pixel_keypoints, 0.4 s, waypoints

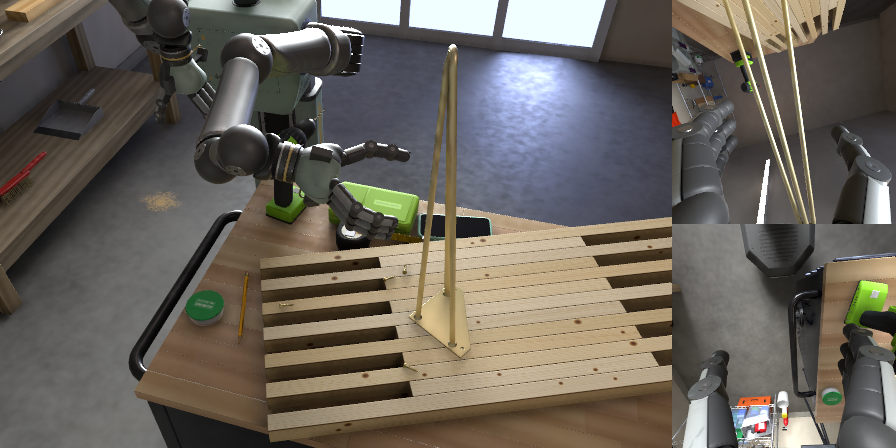R -305 -213 1268, 1 73 69, 96 19 -22, 126, tips 0 -75 145, 23 74 147, 0 74 147, -23 74 147. L 85 -51 910, 97 26 1, 22 -86 45, 112, tips 0 65 145, 23 -64 146, 0 -64 146, -23 -64 146. Camera 906, -1 -73 -69

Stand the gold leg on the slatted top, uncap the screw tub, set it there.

R345272500 L481450516561423514554509485t500500500i500500500m500500500r500500500
